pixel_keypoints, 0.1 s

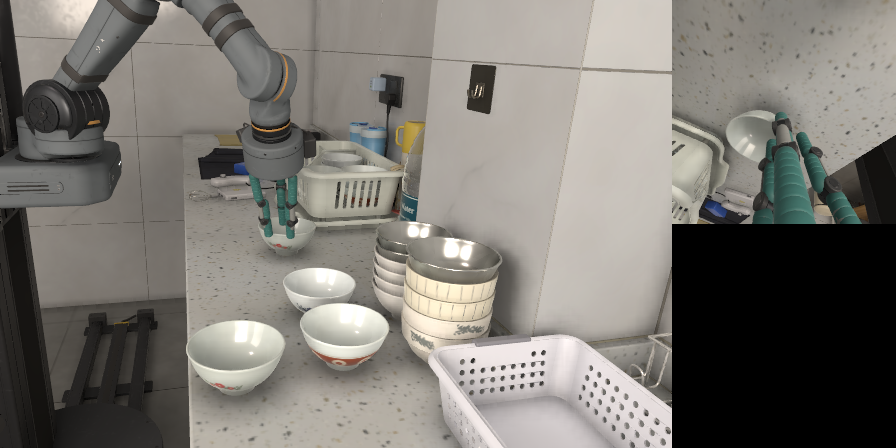R -104 4 988, 0 76 65, -11 64 -76, 32. Camera 394, 5 -95 -31

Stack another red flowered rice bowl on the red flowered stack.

R440435511446507498443518523
